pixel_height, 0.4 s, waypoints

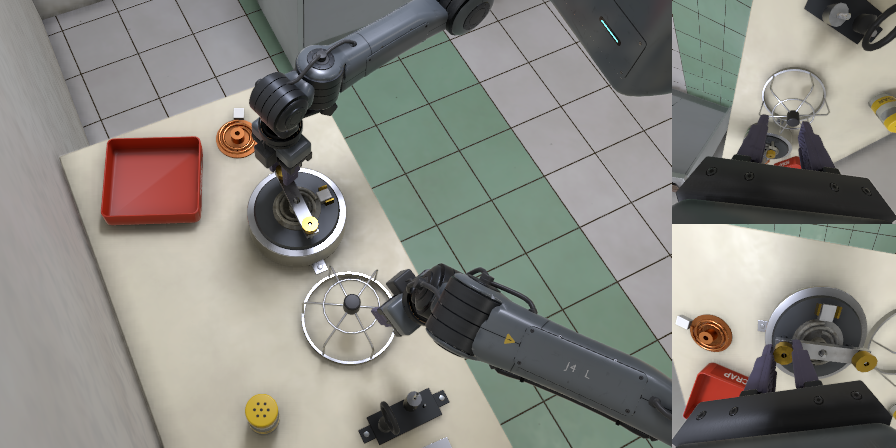R -49 1114 613, 0 100 0, 69 0 -72, 25. L 128 1052 348, -22 94 26, -76 0 -65, 43. Base. Camera 1219, 3 91 42, 100 -4 0

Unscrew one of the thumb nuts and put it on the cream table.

R283169105500398500475 L393304167500500500500 B500500500
